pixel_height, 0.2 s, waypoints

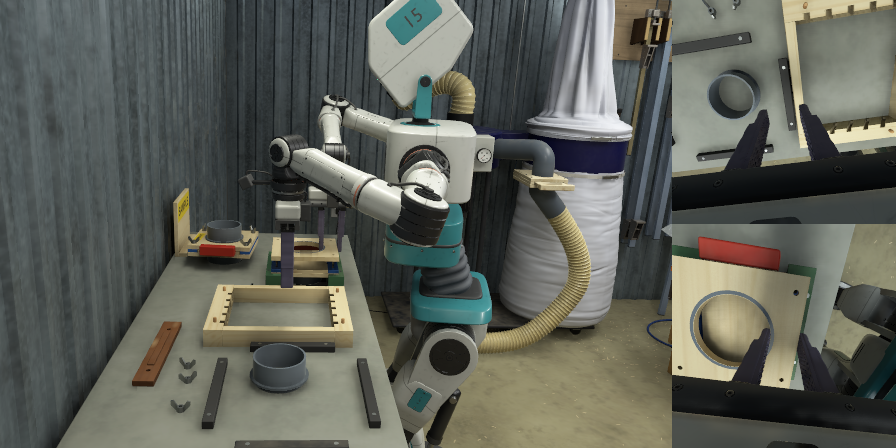R 4 512 1596, 0 100 0, 100 0 6, 39. L -83 439 1153, 1 100 0, -7 0 100, 44. Base. Camera 608, 1 27 96, 100 -4 0

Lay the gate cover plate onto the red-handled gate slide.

R329246094500500500463 L286276170 B500500500
